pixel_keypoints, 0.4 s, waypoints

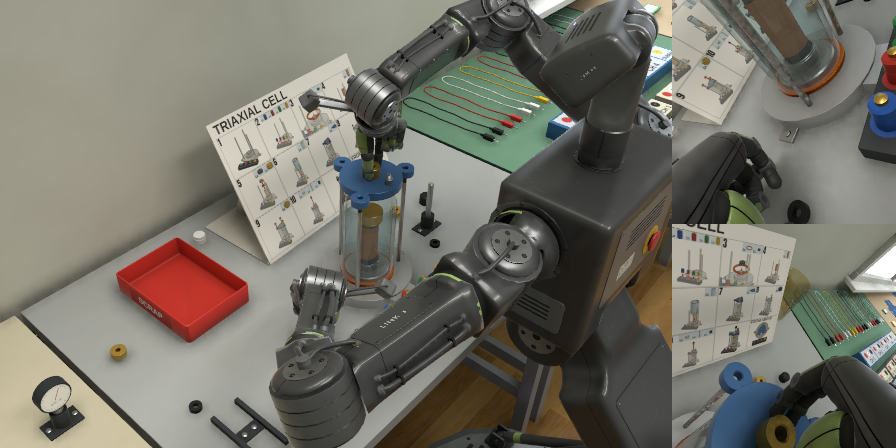R 62 -100 1273, 1 78 62, 19 -61 77, 24, tips 16 26 124, 24 65 126, 6 65 125, -10 43 56, -22 42 51. L -18 189 1286, 1 79 61, 13 60 -79, 18, tips 17 -24 106, 17 -71 108, 6 -43 74, -10 -40 66, -21 -39 60. Base. Camera 965, 1 -79 -62

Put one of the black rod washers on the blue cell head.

R536326501533423506535409497t502524492i498486496m499488495r500500500l500500500 L488590504490677503486651506t500500500i500500500m500500500r500500500l501500500
